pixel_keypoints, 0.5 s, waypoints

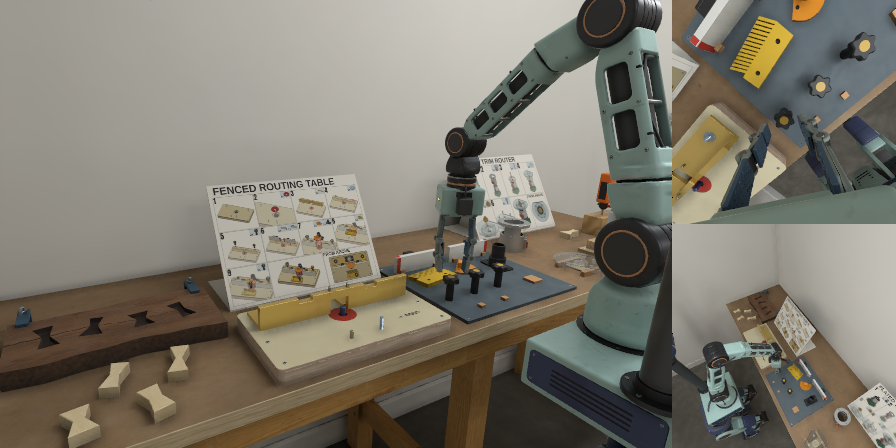R 275 91 1061, -3 96 27, 100 3 2, 50. Base. Camera 474, 2 -96 -28

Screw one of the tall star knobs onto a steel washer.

R619499510599571510628572509 B500500500
